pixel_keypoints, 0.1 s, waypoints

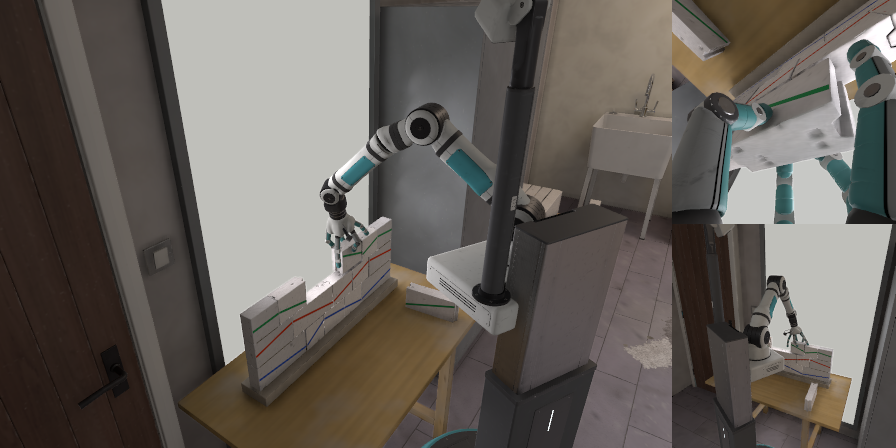R 38 80 1688, 20 75 63, -79 -25 55, 45, tips 0 -31 146, 89 -29 145, 17 25 145, -17 25 145, -89 -29 145. Base. Camera 1141, -3 -89 -45

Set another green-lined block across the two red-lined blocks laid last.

R504497505516537507504532502t500529485i500500500m495477489r505478489l500500500 B501500500
